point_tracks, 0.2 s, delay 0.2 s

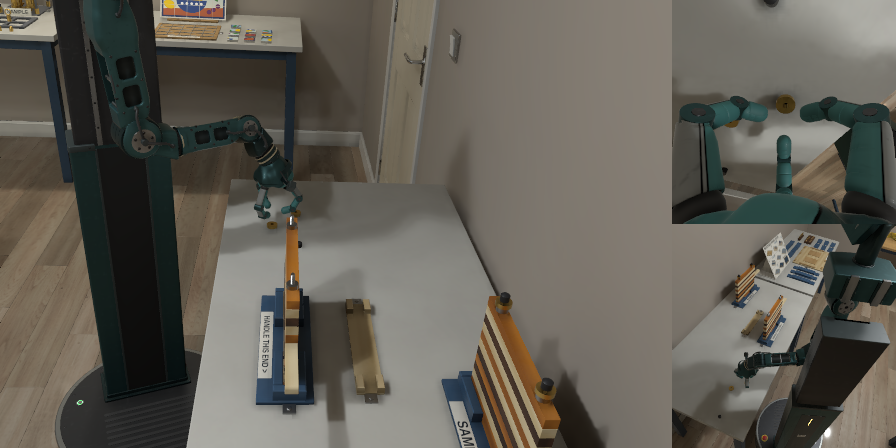R -164 -28 1674, -6 86 50, -100 -2 -8, 41, tips 0 -29 136, 25 14 136, -25 14 136. Base. Camera 864, 6 -86 -50
0: (272.4, 170.6, 1.614)
1: (283.6, 212.5, 1.677)
2: (260.2, 212.0, 1.672)
3: (0.000, -0.029, 0.136)
4: (0.025, 0.014, 0.136)
5: (-0.025, 0.014, 0.136)
base: (0.000, 0.000, 0.000)

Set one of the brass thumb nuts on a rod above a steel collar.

0: (271.6, 180.4, 1.626)
1: (282.7, 221.7, 1.689)
2: (259.3, 221.3, 1.684)
4: (0.024, 0.015, 0.136)
